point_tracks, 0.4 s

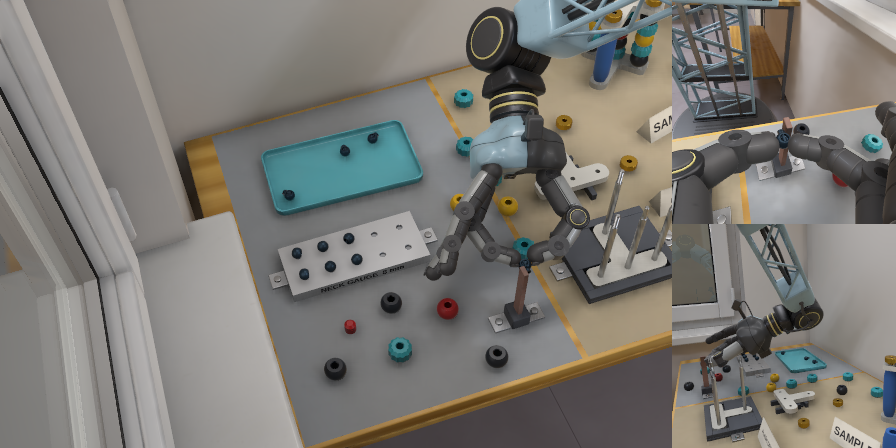R 224 45 1012, 2 97 -23, -100 3 3, 7, tips 0 -17 158, 30 94 177, 0 14 162, -30 105 172. Base. Camera 1715, -8 -62 -78
0: (516.5, 163.9, 1.040)
1: (534.6, 260.3, 1.012)
2: (511.7, 260.8, 1.013)
3: (0.000, -0.017, 0.158)
4: (0.030, 0.094, 0.177)
5: (0.000, 0.014, 0.162)
6: (-0.030, 0.105, 0.172)
base: (0.000, 0.000, 0.000)

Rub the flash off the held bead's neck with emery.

0: (514.1, 177.7, 1.057)
1: (528.9, 272.9, 1.029)
2: (512.3, 273.3, 1.029)
3: (0.000, -0.006, 0.151)
4: (0.030, 0.095, 0.176)
5: (0.000, -0.003, 0.153)
6: (-0.030, 0.109, 0.169)
